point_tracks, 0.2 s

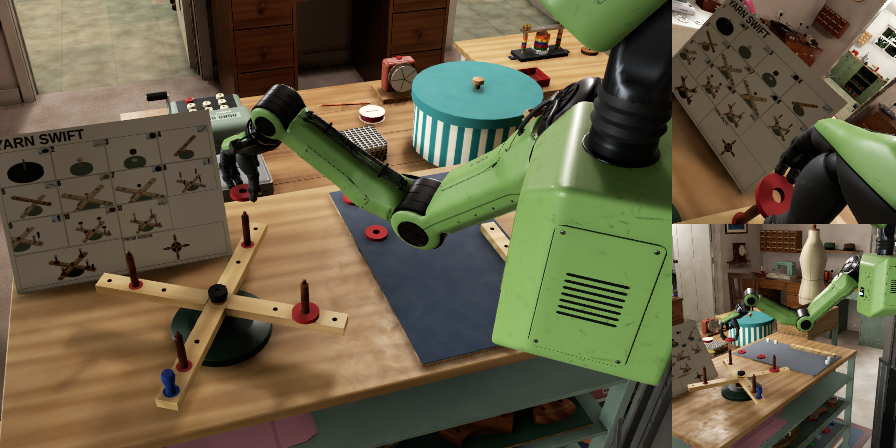R -172 -68 1308, -1 80 60, -63 -48 62, 41, tips 14 16 124, 24 73 125, 6 72 126, -10 42 57. Base. Camera 947, 1 -80 -60
0: (236.9, 128.9, 1.236)
1: (250.8, 193.8, 1.289)
2: (232.6, 178.9, 1.327)
3: (0.014, 0.016, 0.124)
4: (0.024, 0.073, 0.125)
5: (0.006, 0.072, 0.126)
6: (-0.010, 0.042, 0.057)
base: (0.000, 0.000, 0.000)

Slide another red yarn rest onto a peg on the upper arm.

0: (237.1, 130.9, 1.239)
1: (248.8, 193.7, 1.297)
2: (234.9, 182.5, 1.325)
3: (0.014, 0.024, 0.123)
4: (0.024, 0.070, 0.125)
5: (0.006, 0.067, 0.124)
6: (-0.010, 0.042, 0.058)
